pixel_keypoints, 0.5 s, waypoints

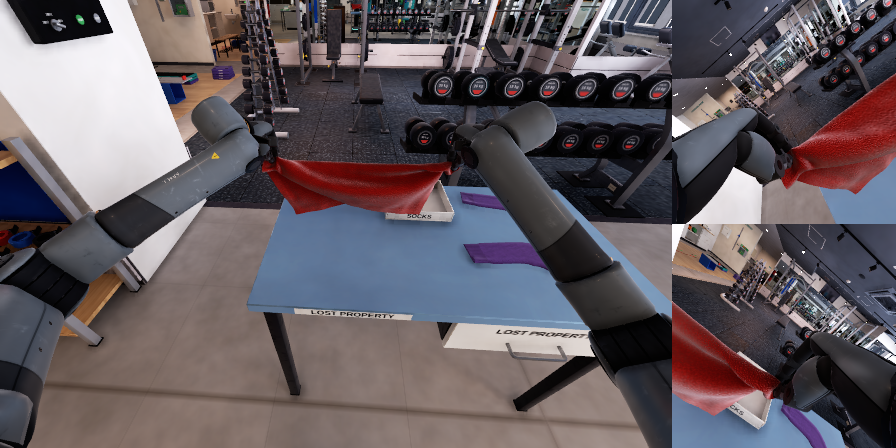R 294 -157 662, 0 48 88, 1 -88 48, 0, tips 16 34 123, 24 50 125, 6 48 125, -13 48 121. L -171 -172 690, 5 50 87, -11 86 -49, 0, tips 18 -44 121, 25 -61 125, 6 -58 125, -13 -52 121. Base. Camera 1403, 0 -75 -66

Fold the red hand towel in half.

R638347502616412499615400504t505536483i498477488m500488494r500501500 L418340497431402499433393498t503474486i498523490m500511495r500501500 B500500500
